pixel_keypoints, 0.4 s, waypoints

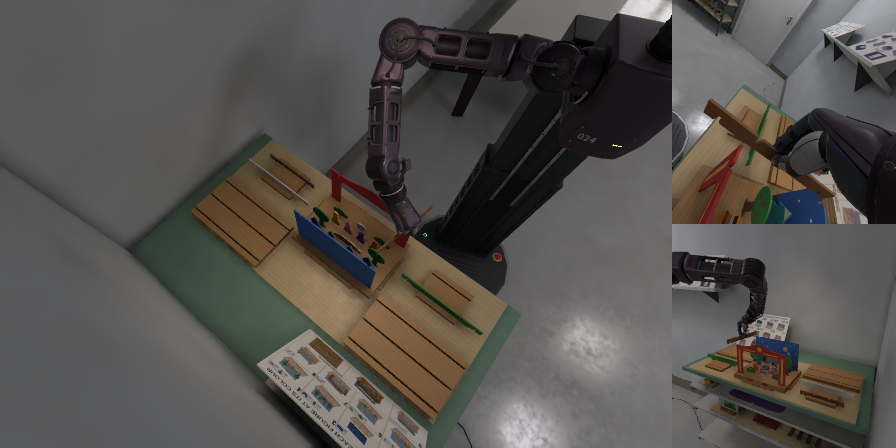R 185 12 941, 4 48 88, 62 68 -40, 0, tips 12 32 104, 20 44 105, 6 44 105, -9 36 47, -18 35 43. Base. Camera 1953, 0 -43 -90

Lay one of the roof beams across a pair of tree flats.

R559479490551508493559518491t502513496i498494498m499493496r500500500l500500500 B500500500
